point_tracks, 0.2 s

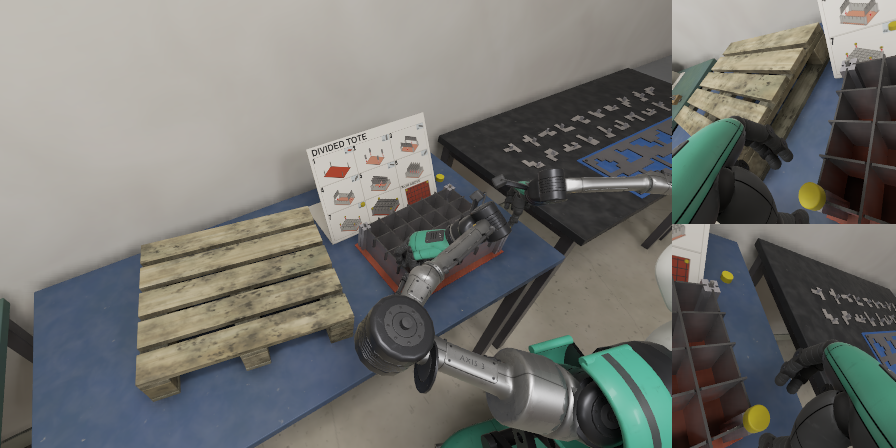R 479 -28 988, 1 67 74, 28 -71 64, 48, tips 15 15 124, 24 78 125, 6 79 126, -10 40 66, -22 39 60. L 198 95 872, -3 68 73, 96 22 -16, 49, tips 15 -15 124, 24 -78 125, 6 -79 125, -10 -40 66, -21 -40 59. Base. Camera 858, -1 -69 -72
0: (527.2, 179.4, 0.899)
1: (510.7, 221.6, 0.966)
2: (509.8, 204.3, 1.010)
3: (0.015, 0.015, 0.124)
4: (0.024, 0.078, 0.125)
5: (0.006, 0.079, 0.126)
6: (-0.010, 0.040, 0.066)
7: (-0.022, 0.039, 0.060)
10: (428.2, 229.0, 0.784)
11: (431.5, 265.8, 0.866)
12: (403.0, 258.9, 0.877)
13: (0.015, -0.015, 0.124)
14: (0.024, -0.078, 0.125)
15: (0.006, -0.079, 0.125)
16: (-0.010, -0.040, 0.066)
17: (-0.021, -0.040, 0.059)
base: (0.000, 0.000, 0.000)

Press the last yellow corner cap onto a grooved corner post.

0: (527.2, 179.3, 0.899)
1: (510.8, 221.6, 0.966)
2: (509.9, 204.2, 1.010)
5: (0.006, 0.078, 0.126)
7: (-0.021, 0.039, 0.060)
10: (428.2, 229.1, 0.784)
11: (431.6, 265.9, 0.866)
12: (403.0, 259.0, 0.878)
14: (0.024, -0.079, 0.125)
17: (-0.021, -0.039, 0.059)
